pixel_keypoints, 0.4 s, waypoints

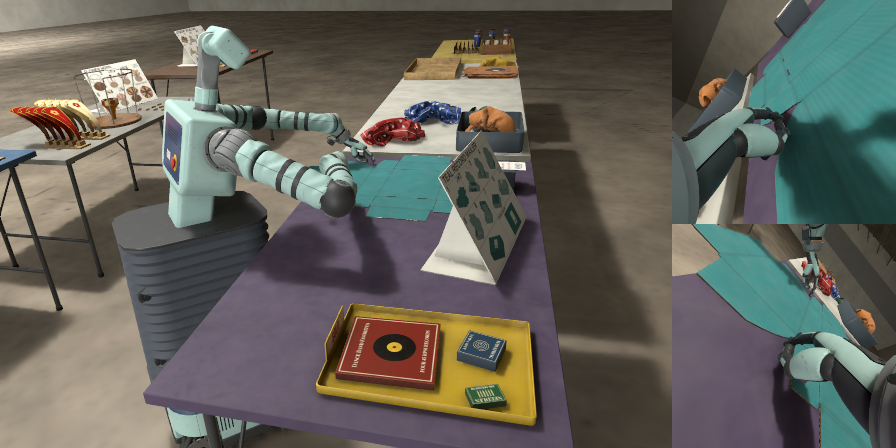R 30 -61 1749, 7 88 46, 36 -46 81, 0, tips 27 66 80, 25 95 101, 4 34 54. L 97 -234 2110, 14 90 42, -99 10 12, 0, tips 27 -66 79, 26 -95 100, 5 -34 53. Base. Camera 698, -6 -90 -43

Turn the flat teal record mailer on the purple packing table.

R507421505508473505510470505t500501499i499493502m500500500 L521369498521414498526413498t500500500i498508505m500500500 B500500500
